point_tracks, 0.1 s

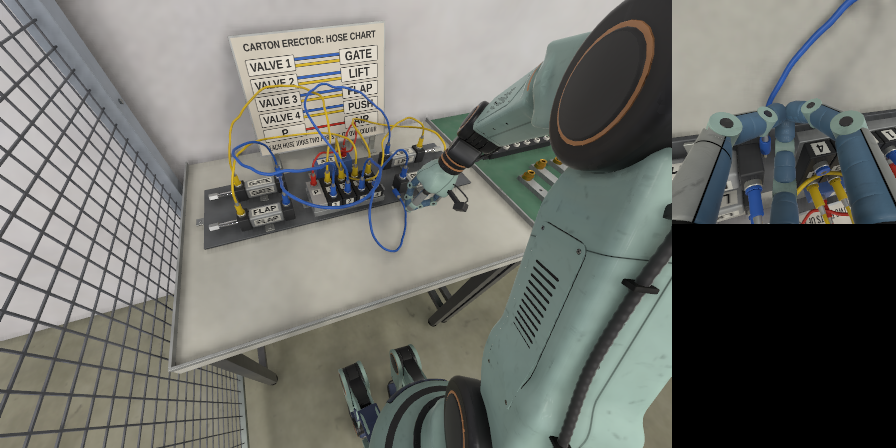R 205 -50 665, -32 53 78, -94 -28 -20, 0, tips 0 -6 146, 8 5 146, -6 5 148. Base. Head -17 53. Camera 553, 0 -60 -80
0: (439.3, 174.2, 0.572)
1: (413.5, 205.6, 0.667)
2: (407.1, 203.5, 0.663)
3: (0.000, -0.006, 0.146)
4: (0.008, 0.005, 0.146)
5: (-0.006, 0.005, 0.148)
base: (0.000, 0.000, 0.000)
head: (-0.297, 0.923)

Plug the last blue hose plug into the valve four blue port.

0: (434.8, 170.7, 0.576)
1: (414.9, 203.7, 0.673)
2: (403.7, 201.3, 0.667)
3: (0.000, -0.017, 0.146)
4: (0.014, 0.009, 0.147)
5: (-0.014, 0.009, 0.147)
